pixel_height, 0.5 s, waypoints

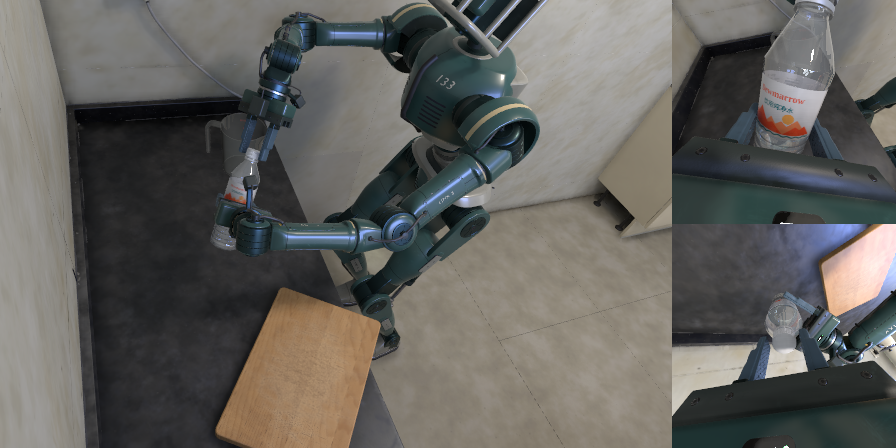R -44 725 848, -19 81 -55, 84 -15 -52, 42. L -70 833 788, -25 49 84, 95 31 10, 64. Camera 999, 14 73 67, 98 -19 0

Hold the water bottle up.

R253150275476604431500 L235202167500500500490
